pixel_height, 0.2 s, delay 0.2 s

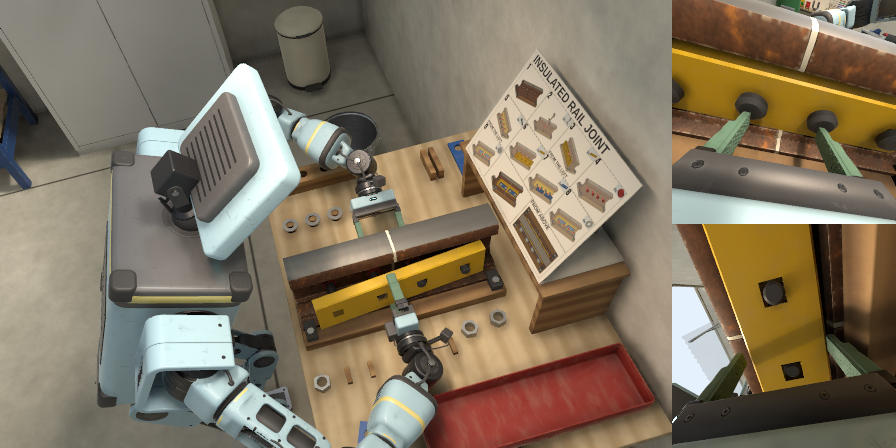R -8 1208 703, -24 1 97, 1 100 -1, 110. L -22 1217 858, 21 42 -88, -97 -1 -24, 91. Base. Camera 1316, -9 79 60, 99 12 0

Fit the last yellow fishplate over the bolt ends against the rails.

R392292107501500501474 L383241099500499500500 B500500500
